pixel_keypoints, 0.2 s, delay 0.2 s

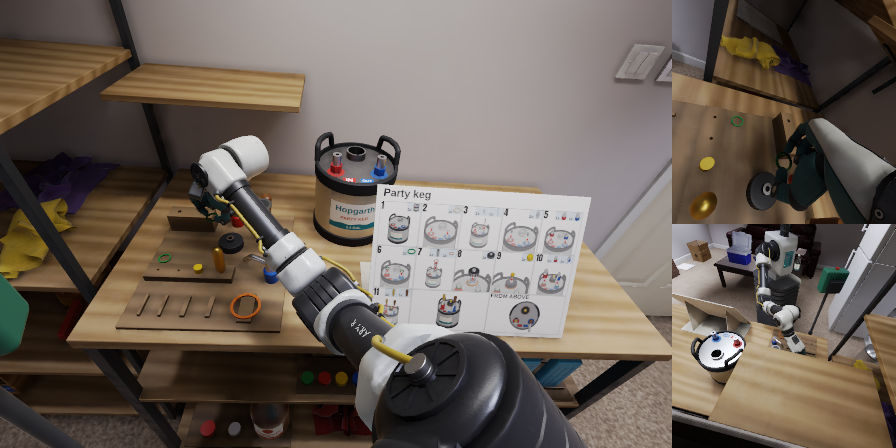R -286 -11 762, -10 74 66, -85 -41 33, 12, tips 17 28 106, 17 66 108, 6 43 69, -10 41 61, -21 40 55. Base. Head -56 38. Camera 609, 7 -75 -65

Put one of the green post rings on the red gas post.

R411387478420459483411454477t500501499i500498499m500500500r500500500l500500500 B500500500
